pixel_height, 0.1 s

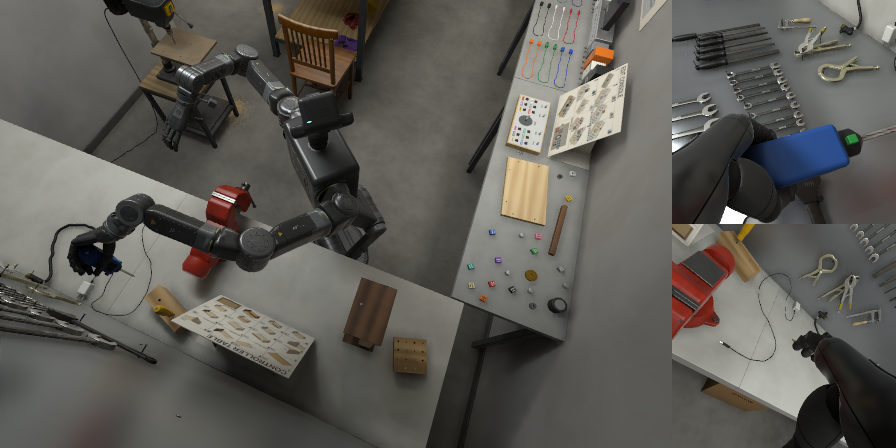R -568 1050 834, -15 99 9, -51 0 -86, 96, tips 15 -31 112, 21 124 112, 4 124 114, -12 124 110, -29 120 89. L -647 869 254, -25 51 -82, 96 1 -29, 5, tips 13 -34 122, 20 -61 124, 6 -45 122, -12 -53 121, -27 -54 109. Base. Camera 1380, -1 91 41, 100 1 0

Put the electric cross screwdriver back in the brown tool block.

R188135330500500500500t500500499i500500500m500500500r500500500l500500500 L098276471501500501495t501466483i500519494m499503499r500503499l500500500 B500500500
